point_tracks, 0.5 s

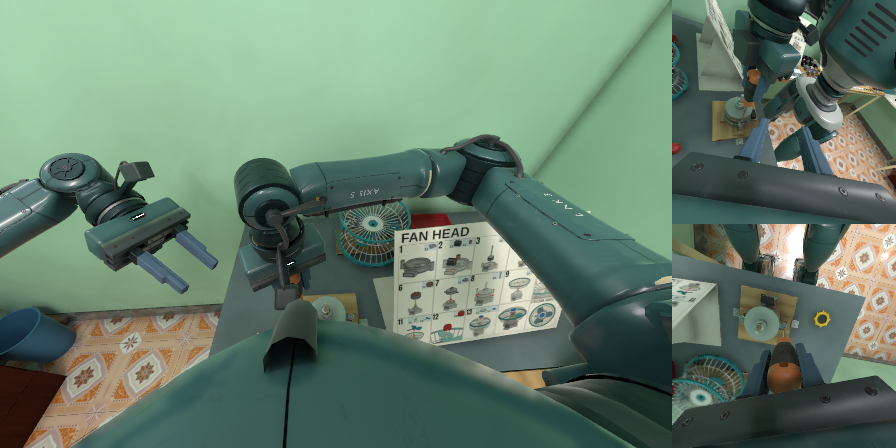R -75 111 394, 0 69 73, -88 34 -32, 33. L -212 73 338, 76 65 5, -38 50 -78, 42. Base. Head -8 48. Camera 1372, 0 -67 -74
0: (280.4, 244.1, 0.307)
1: (306.4, 280.0, 0.402)
2: (278.1, 293.1, 0.385)
10: (130.4, 219.3, 0.332)
11: (175.1, 286.0, 0.314)
12: (211.0, 258.4, 0.362)
base: (0.000, 0.000, 0.000)
head: (-0.141, 0.836)

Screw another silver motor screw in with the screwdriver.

0: (277.5, 244.9, 0.306)
1: (292.6, 280.4, 0.402)
2: (292.4, 291.1, 0.388)
10: (130.4, 219.4, 0.332)
11: (175.2, 286.1, 0.314)
12: (211.0, 258.5, 0.362)
